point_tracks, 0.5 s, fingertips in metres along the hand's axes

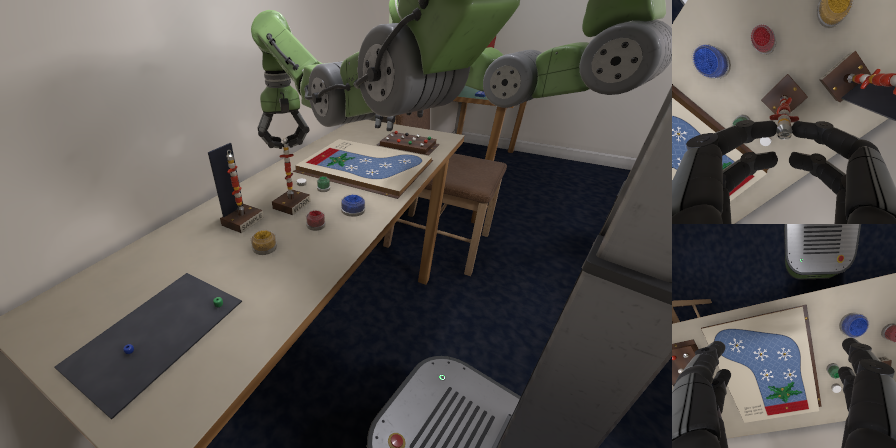R 173 -287 947, 2 83 55, -67 42 -61, 126, tips 18 -74 147, 18 74 147, -18 74 147, -18 -74 147. L -131 -200 899, 2 83 55, -97 15 -19, 13, tips 19 15 131, 18 -14 131, -18 -14 130, -18 14 130. Base. Camera 495, -2 -83 -55
0: (402.8, 69.1, 0.881)
1: (413.5, 110.7, 0.992)
2: (383.1, 123.5, 0.903)
3 thumb: (0.018, -0.074, 0.147)
4 index: (0.018, 0.074, 0.147)
5 middle: (-0.018, 0.074, 0.147)
6 ring: (-0.018, -0.074, 0.147)
10: (278.7, 96.7, 0.833)
11: (277.6, 145.7, 0.896)
12: (290.4, 144.3, 0.902)
13 thumb: (0.019, 0.015, 0.131)
14 index: (0.018, -0.014, 0.131)
15 middle: (-0.018, -0.014, 0.130)
16 ring: (-0.018, 0.014, 0.130)
base: (0.000, 0.000, 0.000)

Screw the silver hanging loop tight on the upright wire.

0: (402.9, 69.1, 0.881)
1: (413.5, 110.7, 0.991)
2: (383.2, 123.5, 0.903)
10: (278.4, 97.0, 0.833)
11: (276.7, 146.1, 0.895)
12: (290.4, 144.3, 0.903)
13 thumb: (0.019, 0.017, 0.131)
14 index: (0.018, -0.015, 0.131)
15 middle: (-0.018, -0.004, 0.130)
16 ring: (-0.018, 0.004, 0.130)
